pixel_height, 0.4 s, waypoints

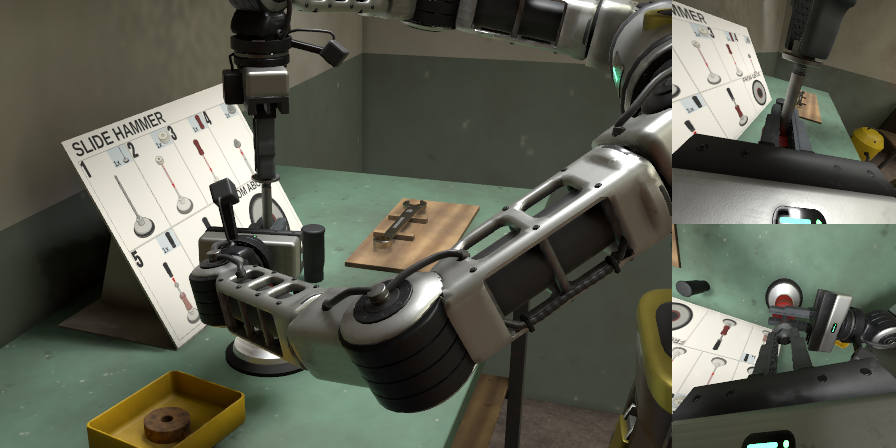R -87 294 1017, -1 100 0, 19 0 -98, 18. L -83 379 1034, 16 3 99, 99 0 -16, 12. Base. Camera 546, 0 34 94, 100 1 0

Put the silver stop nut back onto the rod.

R262167248500569500490 L271236155499500500489
